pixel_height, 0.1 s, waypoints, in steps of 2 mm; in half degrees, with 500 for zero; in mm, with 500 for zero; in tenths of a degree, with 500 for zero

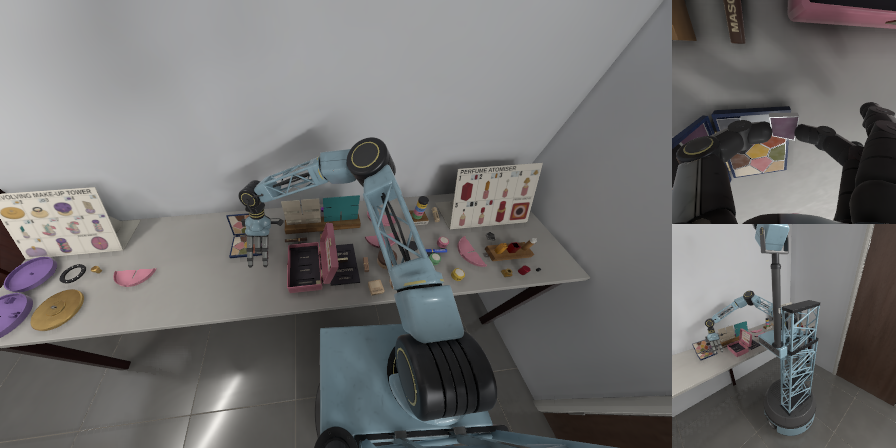R -336 853 566, -10 98 -19, 9 -18 -98, 27, tips 0 -27 158, 30 105 171, 0 23 160, -30 105 171. Base. Camera 1705, 0 78 63, 100 0 0

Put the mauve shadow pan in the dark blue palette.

R259246419501496502485t500503499i500500500m500496498r500500499 B500500500
